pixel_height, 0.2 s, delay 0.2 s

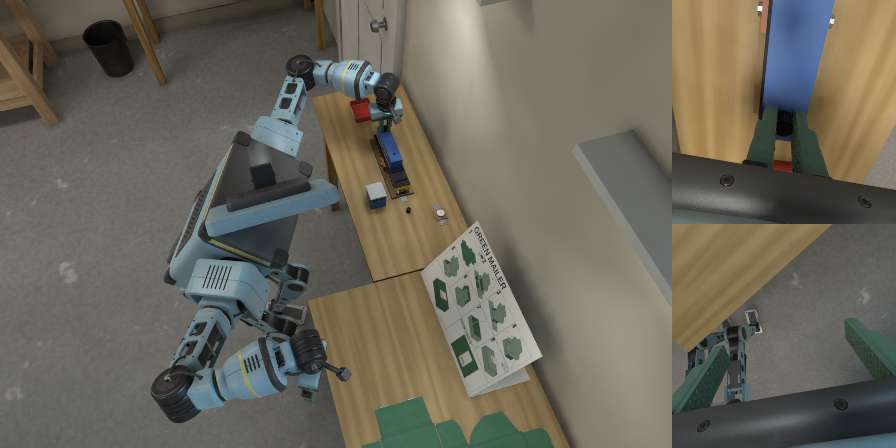R -112 1375 381, 0 100 0, -20 0 -98, 110. L 111 1525 1315, 0 100 0, -98 0 -18, 15. Base. Camera 1645, -4 86 51, 100 4 0

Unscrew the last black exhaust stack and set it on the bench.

R314375270 L384127121500489499510 B500500500
